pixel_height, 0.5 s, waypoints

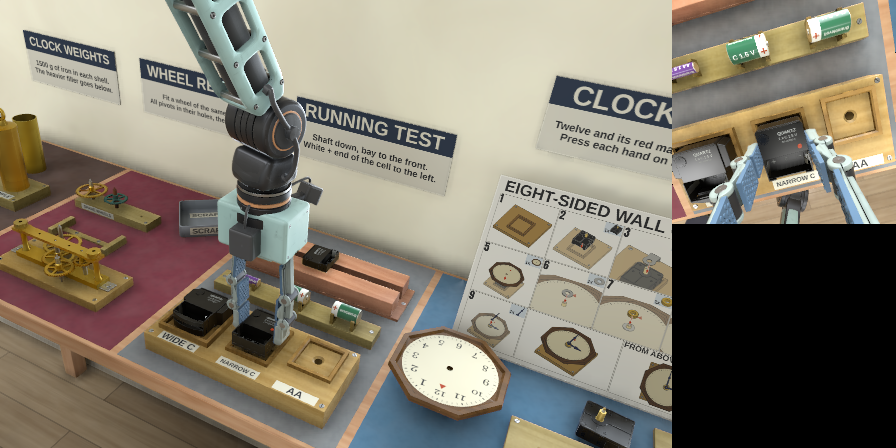R -57 503 578, 0 100 0, 90 0 -43, 50. Camera 575, 4 51 86, 100 -9 0

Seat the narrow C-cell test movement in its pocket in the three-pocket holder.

R261322064500500500496
